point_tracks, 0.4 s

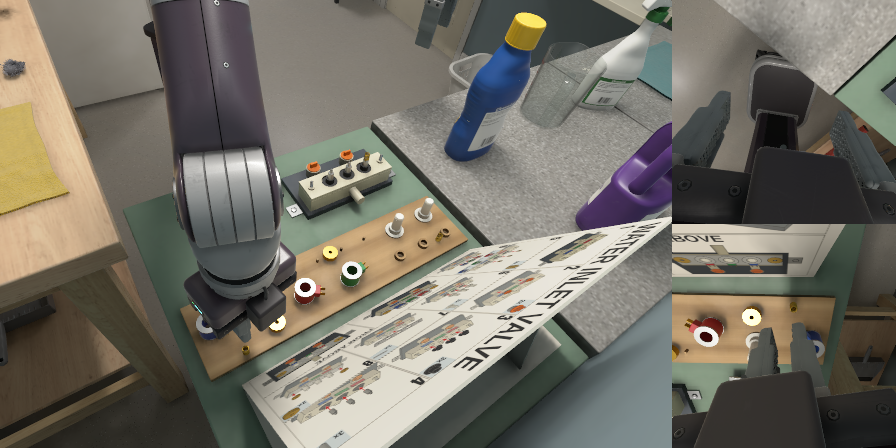R -100 113 457, -11 59 80, -71 51 -48, 16. L 186 -371 749, -11 60 79, -49 66 -57, 94. Base. Camera 536, 11 -60 -79
0: (240.8, 268.5, 0.361)
1: (261.5, 310.3, 0.465)
2: (235.9, 330.1, 0.448)
10: (455.4, -44.0, 0.653)
11: (422.2, 39.7, 0.716)
12: (443.0, 16.8, 0.781)
base: (0.000, 0.000, 0.000)

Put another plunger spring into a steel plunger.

0: (237.2, 287.7, 0.371)
1: (258.1, 325.7, 0.475)
2: (232.2, 344.8, 0.457)
10: (455.6, -44.0, 0.654)
11: (422.3, 39.7, 0.716)
12: (443.1, 16.8, 0.781)
